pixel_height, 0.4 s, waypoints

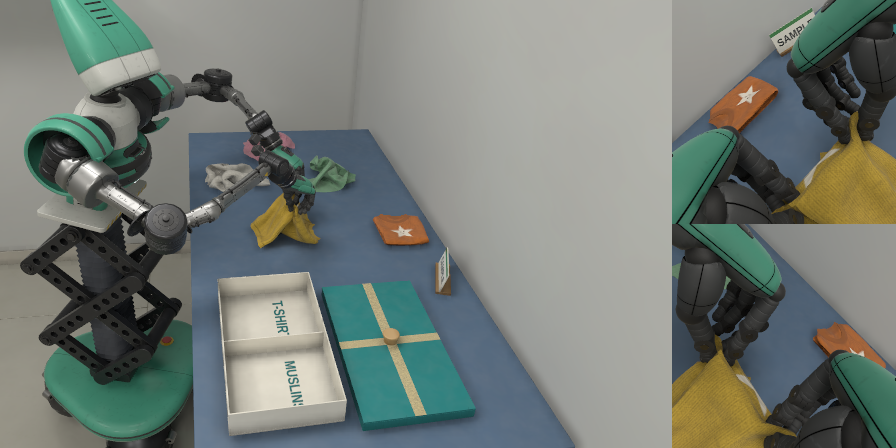R -63 866 1500, -9 98 15, 76 -3 65, 1, tips 15 37 125, 21 52 126, 4 54 125, -13 48 121, -28 49 109. L -84 866 1591, -1 98 -18, -98 3 19, 2, tips 15 -36 125, 21 -53 126, 3 -54 125, -12 -43 120, -27 -49 109. Base. Camera 990, 4 52 85, 100 -7 0

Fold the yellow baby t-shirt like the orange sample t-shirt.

R304198148500500500499t506543475i497473487m501489494r500499500l500500500 L298183146500500500498t506458476i498526487m501512494r500501499l500499500 B500500500
